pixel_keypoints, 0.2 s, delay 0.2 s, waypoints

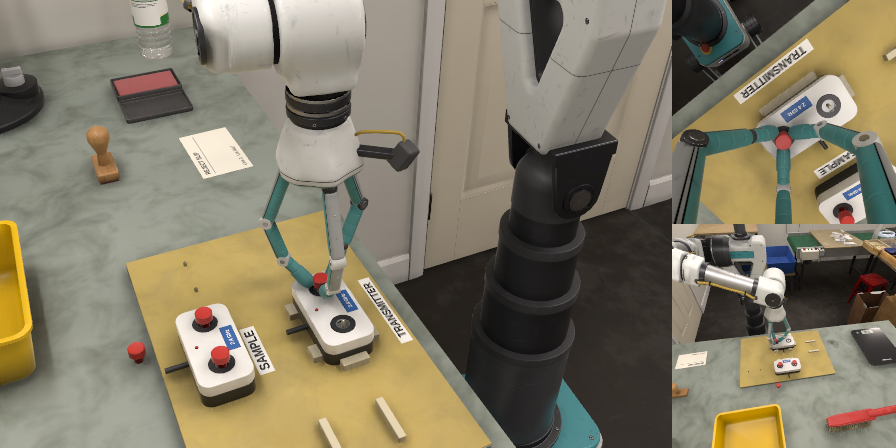R -15 62 799, 0 80 60, -68 44 -59, 14, tips 0 -13 198, 11 6 198, -13 7 198. Camera 587, -1 -79 -61

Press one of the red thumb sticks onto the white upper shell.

R482440495497563499471592492t500495500i504503500m496503500
